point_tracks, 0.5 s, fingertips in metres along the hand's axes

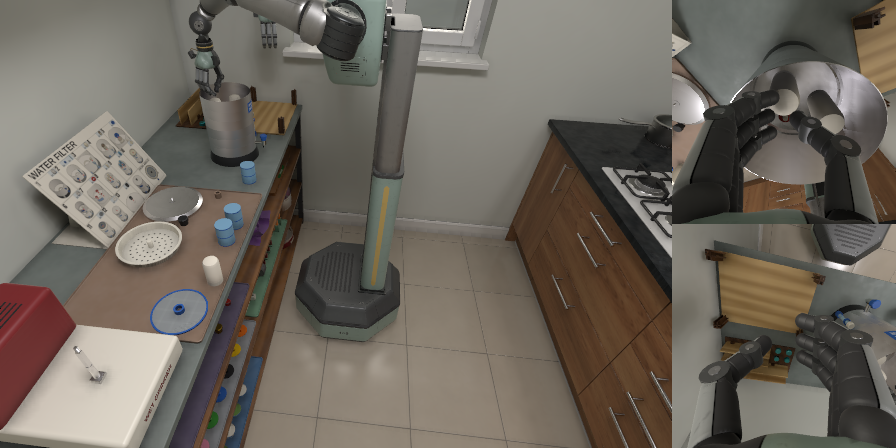R -288 -786 1647, -4 75 66, 17 66 -73, 25, tips 0 -23 145, 23 21 147, 0 21 146, -23 20 146. L -479 -525 1484, -2 77 64, 61 -50 62, 15, tips 0 15 145, 23 -14 147, 0 -17 148, -23 -14 147. Base. Camera 1723, 3 -75 -66
0: (266.3, 10.6, 1.568)
1: (268.3, 39.9, 1.664)
2: (268.8, 43.2, 1.631)
3 thumb: (0.000, -0.023, 0.145)
4 index: (0.023, 0.021, 0.147)
5 middle: (0.000, 0.021, 0.146)
6 ring: (-0.023, 0.020, 0.146)
10: (205.9, 56.2, 1.407)
11: (215.7, 87.2, 1.494)
12: (208.5, 89.7, 1.473)
13 thumb: (0.000, 0.015, 0.145)
14 index: (0.023, -0.014, 0.147)
15 middle: (0.000, -0.017, 0.148)
16 ring: (-0.023, -0.014, 0.147)
base: (0.000, 0.000, 0.000)

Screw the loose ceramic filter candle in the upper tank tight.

0: (266.0, 10.8, 1.568)
1: (268.2, 40.1, 1.665)
2: (268.6, 43.3, 1.631)
3 thumb: (0.000, -0.022, 0.145)
6 ring: (-0.023, 0.021, 0.146)
10: (203.4, 56.2, 1.403)
11: (210.7, 84.6, 1.509)
12: (213.2, 91.4, 1.459)
13 thumb: (0.000, 0.035, 0.145)
14 index: (0.023, -0.034, 0.147)
15 middle: (0.000, -0.034, 0.146)
16 ring: (-0.023, -0.034, 0.147)
